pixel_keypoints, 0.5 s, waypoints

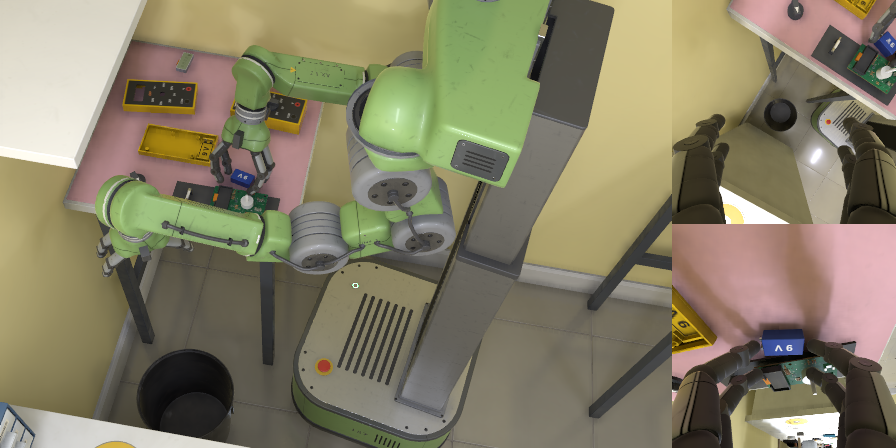R -200 -94 1614, -21 78 60, 92 36 -15, 52, tips 18 -34 147, 18 34 147, -18 34 147, -18 -34 147. L -339 46 1384, -13 29 95, 93 -29 22, 126, tips 18 74 147, 18 -74 147, -18 -74 147, -18 74 147. Base. Camera 1366, 7 -52 -85

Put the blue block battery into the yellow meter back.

R411358500391423499416438501t500509499i500488498m500488498r500512498 L303509500350519500269555500 B500500500
